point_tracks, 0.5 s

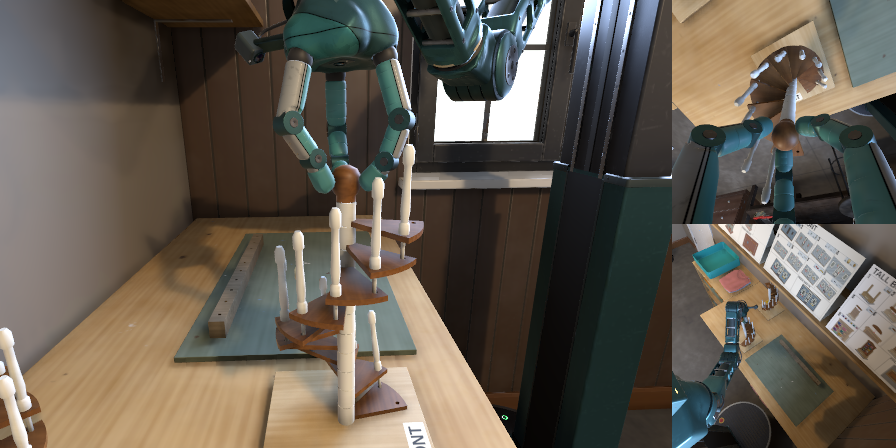R 8 -44 344, 5 99 16, 81 -14 58, 27, tips 0 -22 152, 19 11 152, -19 11 152. Base. Camera 337, -1 -96 -28
0: (337.6, 28.7, 0.325)
1: (322.3, 174.8, 0.331)
2: (364.2, 171.5, 0.358)
3: (0.000, -0.022, 0.152)
4: (0.019, 0.011, 0.152)
5: (-0.019, 0.011, 0.152)
base: (0.000, 0.000, 0.000)

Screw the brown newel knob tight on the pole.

0: (343.8, 29.4, 0.327)
1: (329.8, 173.3, 0.340)
2: (359.4, 172.8, 0.349)
3: (0.000, -0.014, 0.149)
4: (0.009, 0.005, 0.148)
5: (-0.008, 0.005, 0.148)
